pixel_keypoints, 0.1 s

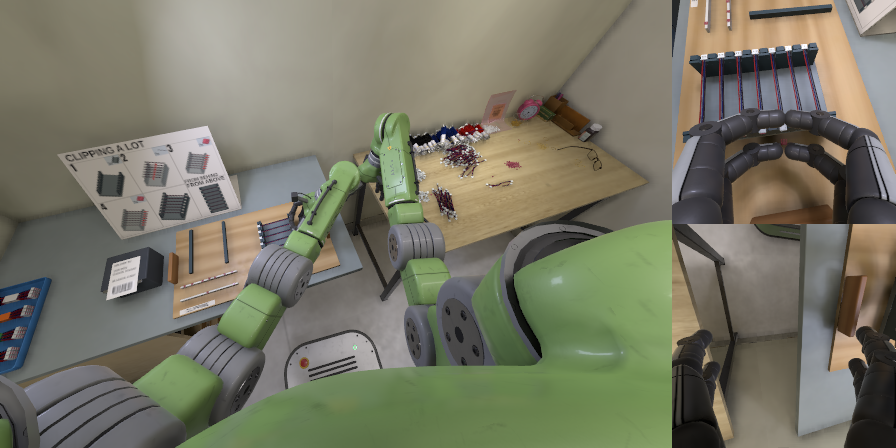R 84 -95 772, -24 58 78, -91 13 -38, 126, tips 19 -78 144, 18 79 144, -18 78 144, -18 -79 144. L -137 2 748, -64 49 58, -17 -83 53, 0, tips 18 7 130, 18 -6 130, -18 -8 130, -18 9 131. Base. Camera 710, 0 -53 -85

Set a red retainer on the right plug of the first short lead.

R536417499541455499504460500t500500500i500499500r500500500 L478474516458499516458506516t500499499i500502500m500503498r500497498 B500500500
